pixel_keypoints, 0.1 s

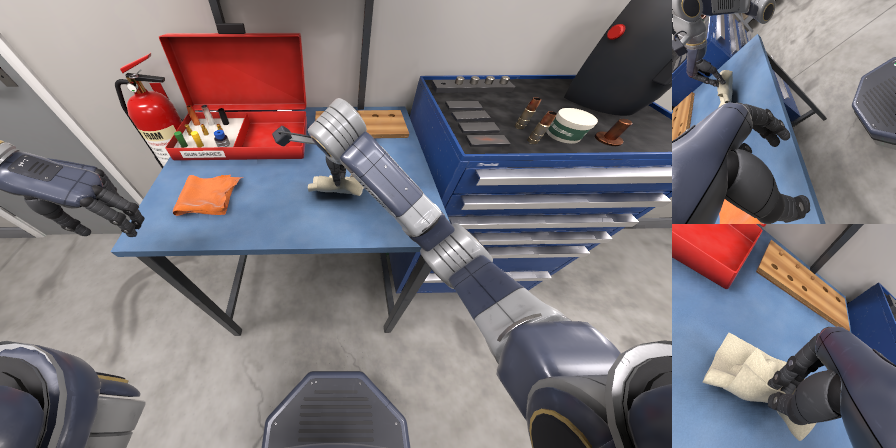R 5 -116 609, 1 57 82, 14 -81 57, 0, tips 15 35 126, 23 48 125, 5 49 125, -10 43 56, -22 42 51. L -391 8 423, 0 61 79, -100 7 -5, 65, tips 15 -7 124, 24 -86 125, 7 -87 125, -10 -41 66, -21 -39 59. Base. Head 0 52. Camera 1340, 0 -61 -79

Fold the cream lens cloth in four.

R501357489t504535484i495485493m500487492r500500500l501499501 L206424500247508500296503500t500499501i500500500m500501501r500500500l500500500
